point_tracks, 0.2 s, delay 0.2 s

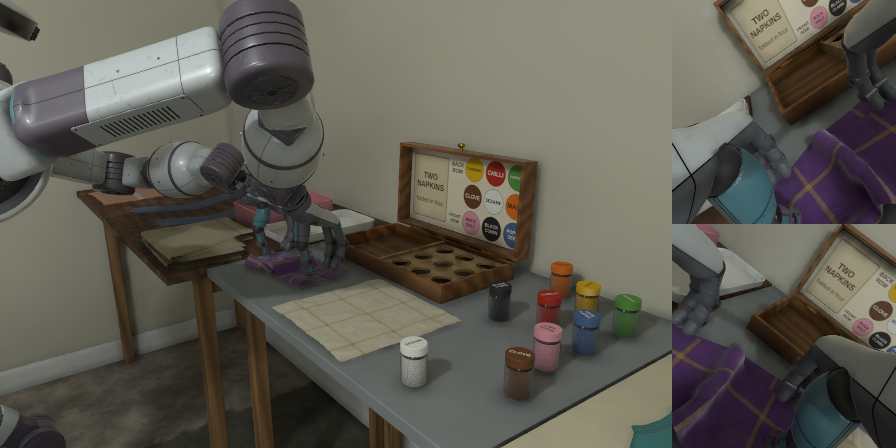R -37 92 1332, 5 96 29, 74 -23 64, 37, tips 21 30 153, 30 87 155, 6 87 154. L -152 56 1472, 4 96 29, -83 20 -53, 37, tips 21 -29 153, 30 -86 154, 6 -87 154. Base. Camera 497, -4 -96 -28
0: (316.2, 212.8, 1.298)
1: (309.7, 266.2, 1.314)
2: (328.3, 259.5, 1.350)
3: (0.021, 0.030, 0.153)
4: (0.030, 0.087, 0.155)
5: (0.006, 0.087, 0.154)
10: (272.2, 199.3, 1.437)
11: (265.6, 247.2, 1.457)
12: (285.3, 242.4, 1.487)
13: (0.021, -0.029, 0.153)
14: (0.030, -0.086, 0.154)
15: (0.006, -0.087, 0.154)
base: (0.000, 0.000, 0.000)

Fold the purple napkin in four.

0: (316.6, 220.0, 1.302)
1: (310.0, 273.2, 1.318)
2: (328.7, 266.3, 1.355)
3: (0.021, 0.029, 0.153)
5: (0.006, 0.088, 0.154)
10: (272.6, 205.6, 1.441)
11: (266.1, 253.3, 1.461)
12: (285.7, 248.4, 1.491)
